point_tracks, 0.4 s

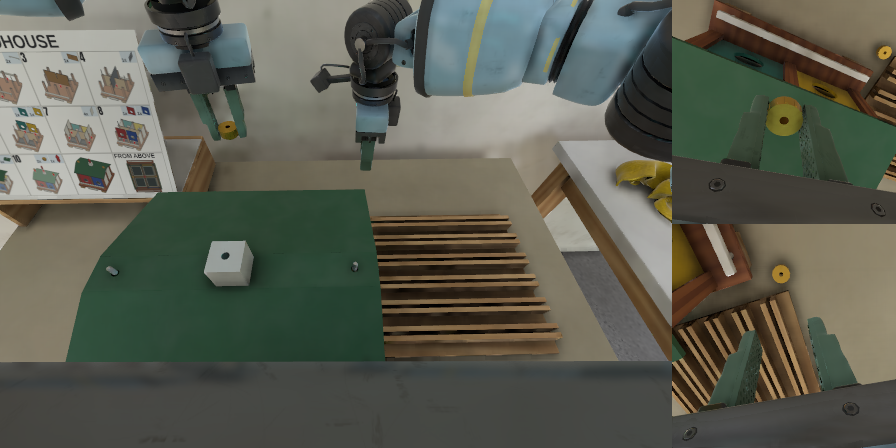R 57 -131 539, 0 57 82, 6 -82 57, 38. L -155 -138 407, 0 57 82, 98 -15 11, 26. Base. Head 0 56. Camera 1315, 0 -57 -82
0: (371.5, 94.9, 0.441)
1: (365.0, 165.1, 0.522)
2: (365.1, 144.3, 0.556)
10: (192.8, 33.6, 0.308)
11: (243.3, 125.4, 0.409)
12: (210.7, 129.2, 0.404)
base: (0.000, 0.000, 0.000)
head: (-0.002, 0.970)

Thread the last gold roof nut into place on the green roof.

0: (359.9, 140.6, 0.519)
1: (355.7, 195.2, 0.602)
2: (356.3, 175.3, 0.635)
10: (192.7, 33.8, 0.308)
11: (234.1, 126.6, 0.408)
12: (219.9, 128.3, 0.405)
